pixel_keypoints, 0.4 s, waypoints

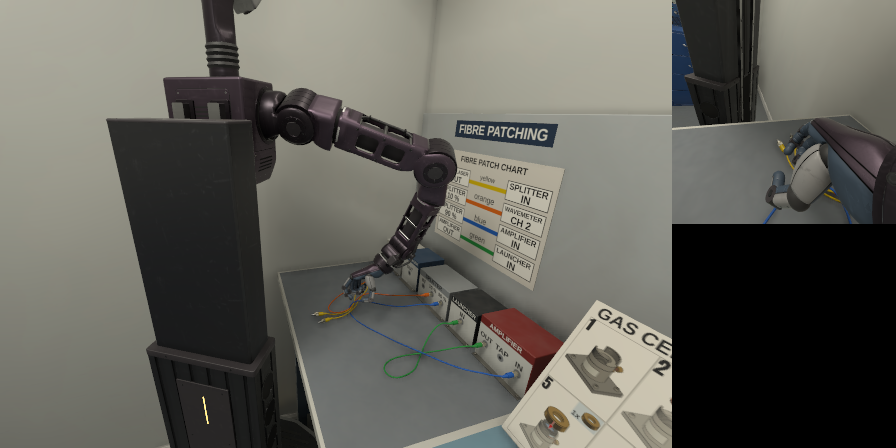R 58 217 857, -19 98 -11, -92 -14 36, 14, tips 14 21 90, 14 58 92, 6 37 62, -8 34 56, -18 33 50. Base. Camera 576, 1 -94 -34

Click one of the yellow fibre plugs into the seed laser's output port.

R517548541508609547497599565t500500500i500500500m500500500r500500500l500500501 B500500500
